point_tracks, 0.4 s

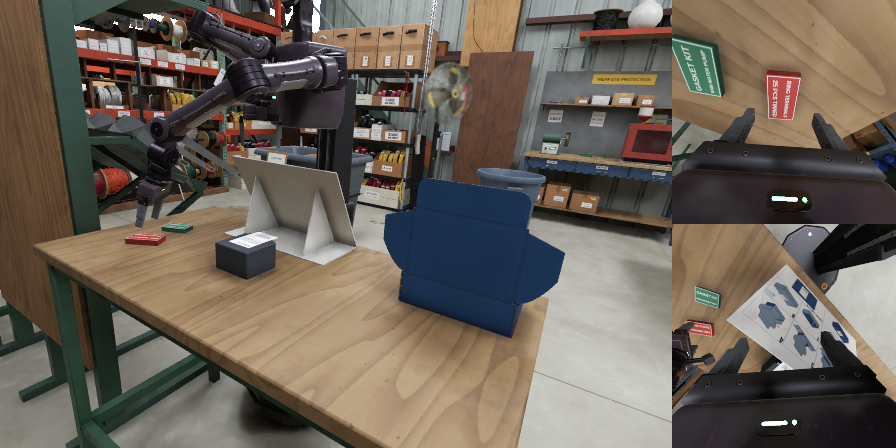R -248 -266 1219, -6 95 29, 97 -2 26, 104. L -576 -16 1131, -36 89 27, -3 28 -96, 83. Base. Camera 427, 6 -95 -29
0: (259.9, 104.3, 1.184)
1: (240.2, 141.6, 1.203)
2: (278.6, 143.2, 1.235)
10: (155.7, 181.7, 1.098)
11: (137.8, 222.6, 1.081)
12: (155.1, 213.5, 1.180)
base: (0.000, 0.000, 0.000)

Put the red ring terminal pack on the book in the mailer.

0: (260.2, 104.3, 1.183)
1: (240.6, 141.6, 1.202)
2: (279.0, 143.2, 1.234)
10: (153.9, 183.3, 1.102)
11: (136.0, 224.1, 1.085)
12: (152.7, 214.7, 1.184)
